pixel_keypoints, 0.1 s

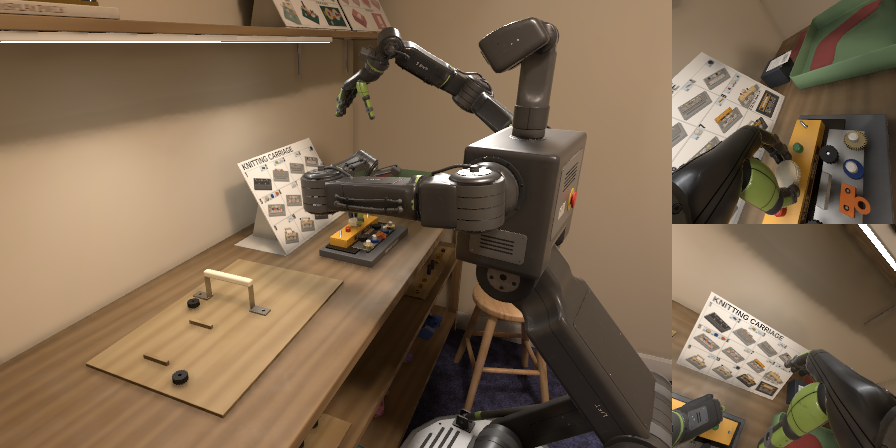R 56 -327 1338, 1 93 37, -80 -21 56, 96, tips 15 -12 123, 21 106 124, 4 106 125, -13 107 122, -28 104 102. L 63 -16 1379, 1 93 37, 27 36 -90, 34, tips 15 -21 124, 24 -69 125, 6 -72 125, -10 -43 56, -22 -42 51. Base. Camera 574, -1 -93 -37

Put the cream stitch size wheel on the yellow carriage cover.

R518272500t500500500 L520438501521496506518490497t501485497i499507499m500507498r499500500l500500500 B500500500
